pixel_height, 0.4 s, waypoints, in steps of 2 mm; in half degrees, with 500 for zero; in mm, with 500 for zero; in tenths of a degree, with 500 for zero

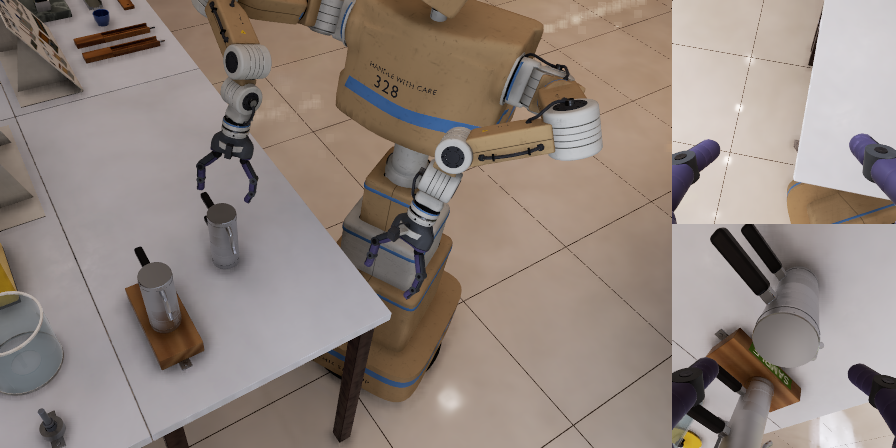R -183 976 967, -18 95 -26, 98 14 -16, 92, tips 0 -55 146, 0 54 147. L 182 984 750, -31 90 -30, -70 0 71, 92, tips 0 55 146, 0 -54 147. Base. Camera 1965, 5 74 67, 100 -7 0

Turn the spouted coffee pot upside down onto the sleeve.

R225186499497500501499i500500500 L388276490500500500501t500500500i500500500 B500500500
